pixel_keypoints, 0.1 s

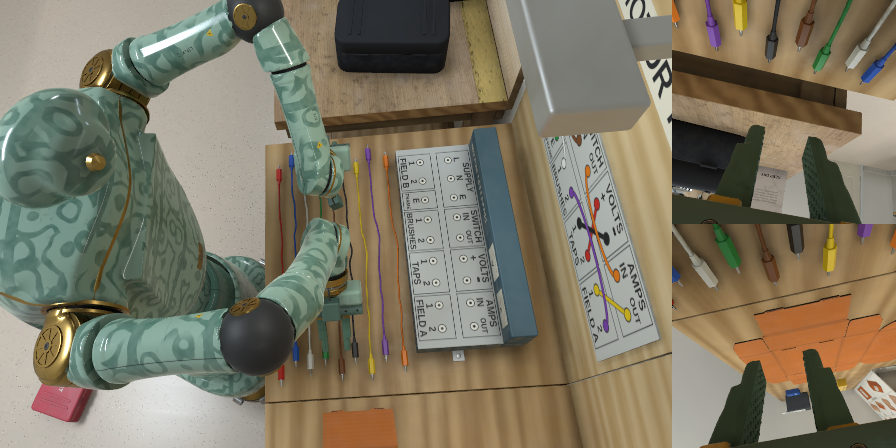R 0 225 974, 9 92 38, 100 -8 -4, 30. L -24 -167 1133, 3 -37 93, -100 8 6, 30. Base. Camera 1109, -8 -39 -92

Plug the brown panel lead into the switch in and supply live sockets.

R495602539491683537512680538 L489430530481408527501406527
